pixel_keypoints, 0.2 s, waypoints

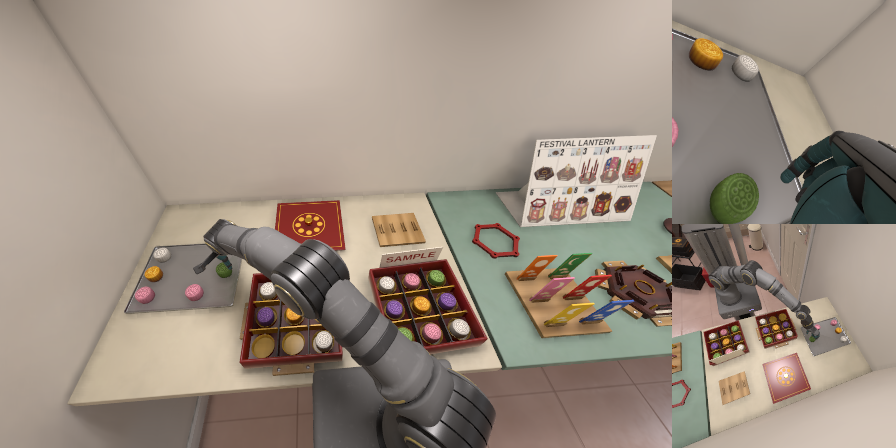R -326 103 790, 1 68 74, -64 -56 52, 36, tips 13 6 105, 12 73 105, 5 36 62. Base. Head -5 48. Camera 731, 0 -67 -74

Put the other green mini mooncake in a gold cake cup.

R370516523389564520378544522t500500500i500500500m500500500 B500500500 E499500
